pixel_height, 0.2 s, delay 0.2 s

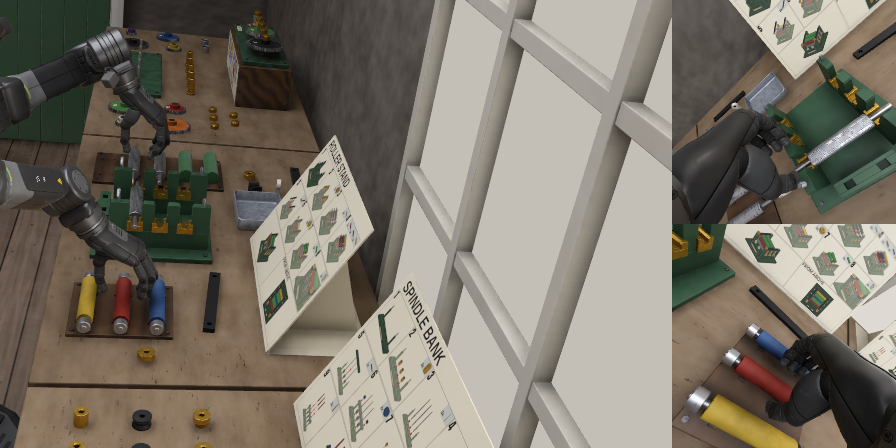R -257 864 1361, 0 100 0, 98 0 22, 50, tips 15 15 125, 21 79 126, 4 80 126, -12 80 122, -28 82 109. L -305 756 1734, -16 99 -1, -98 -16 -11, 36, tips 15 -21 124, 21 -71 125, 4 -72 126, -13 -72 121, -27 -74 110. Base. Camera 918, 7 45 89, 99 -15 0

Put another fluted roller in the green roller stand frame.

R121285054500500500501t500500500i500500500r500500500l500500500 L138136151500499494501t500500500i500500500m500500500r500500500 B500500500
